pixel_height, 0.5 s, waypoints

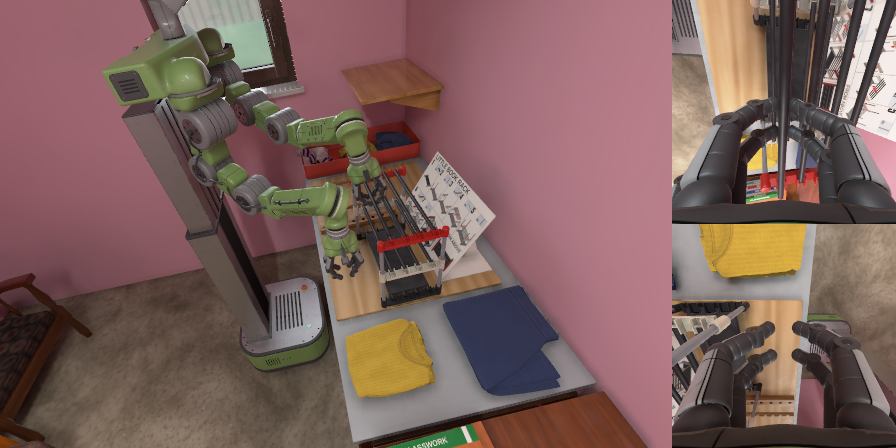R -68 711 610, 0 100 0, -98 0 -20, 18, tips 19 -17 147, 18 17 147, -18 17 146, -18 -17 146. L 33 608 803, 18 98 9, 96 -19 19, 6, tips 18 10 146, 18 -12 146, -18 -12 146, -18 10 146. Base. Camera 952, -9 66 75, 99 13 0

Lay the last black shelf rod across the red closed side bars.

R344269240500500500501t500500500i500500500m500500500r500500500 L372197342499500500494t500487494i500520491m500519491r500481491 B500500500
